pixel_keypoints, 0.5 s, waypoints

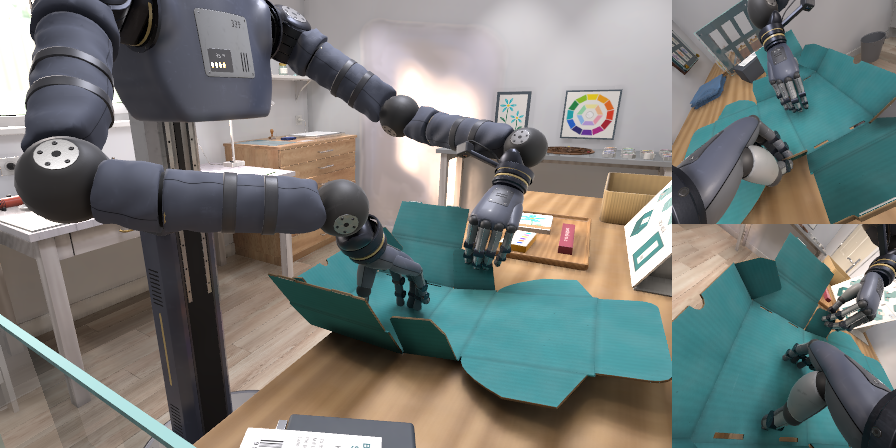R 77 139 665, 3 95 30, 73 -22 65, 90, tips 15 -6 124, 21 97 126, 3 102 124, -13 99 122, -28 99 105. L 246 61 747, -15 91 38, 54 -25 81, 0, tips 13 -40 123, 20 -52 124, 3 -55 126, -13 -55 122, -28 -51 110. Base. Camera 1195, -2 -96 -29

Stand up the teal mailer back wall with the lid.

R546536504524656511563624497t500503501i500501500m501497501r500500500l500500500 L645457486631549485628555485t507465481i500518490m502516491r501506497l500499500 B500500500
